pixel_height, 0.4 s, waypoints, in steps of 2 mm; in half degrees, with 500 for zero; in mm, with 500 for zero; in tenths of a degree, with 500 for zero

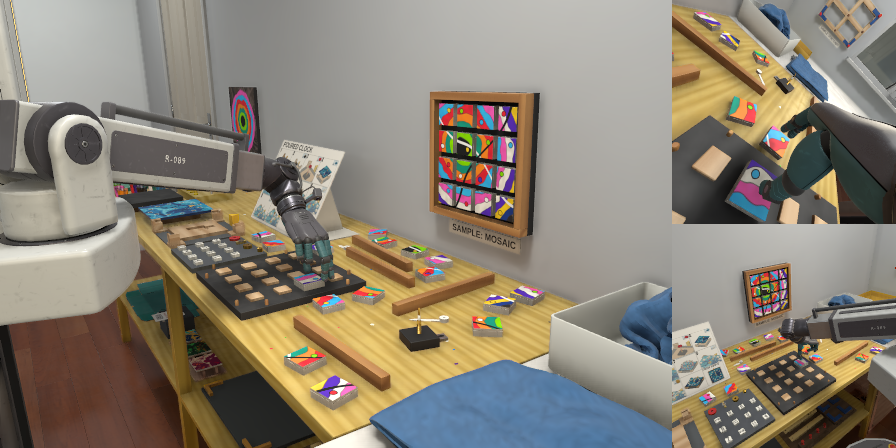R -58 422 1171, 4 100 -7, 52 -8 -85, 76, tips 15 0 123, 23 91 122, 7 91 123, -9 32 78, -18 32 70. Base. Camera 1289, -1 26 96, 100 4 0

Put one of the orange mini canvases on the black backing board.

R345259444503473503498t500503499i500500500m500500500r500500500l500500500 B500500500
